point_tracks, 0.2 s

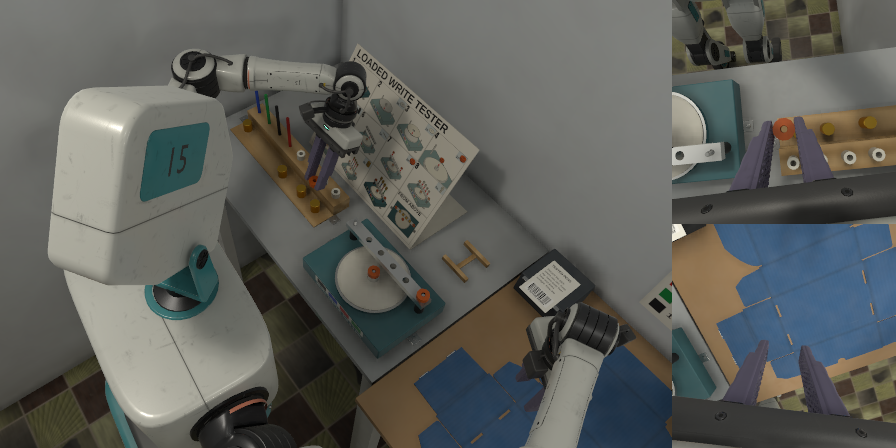R 327 283 970, -2 55 84, 11 83 -54, 40. L -46 -101 1296, -29 70 66, -62 -66 43, 27. Base. Camera 1997, 2 -56 -83
0: (551.7, 365.9, 0.870)
1: (522.7, 372.9, 0.987)
2: (533.2, 407.8, 0.954)
10: (329.7, 136.2, 1.217)
11: (308.5, 172.0, 1.306)
12: (320.9, 184.9, 1.286)
base: (0.000, 0.000, 0.000)

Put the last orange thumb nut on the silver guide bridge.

0: (551.8, 366.0, 0.870)
1: (522.8, 372.9, 0.986)
2: (533.2, 407.8, 0.954)
10: (347.7, 145.0, 1.196)
11: (329.0, 186.2, 1.276)
12: (335.5, 191.6, 1.268)
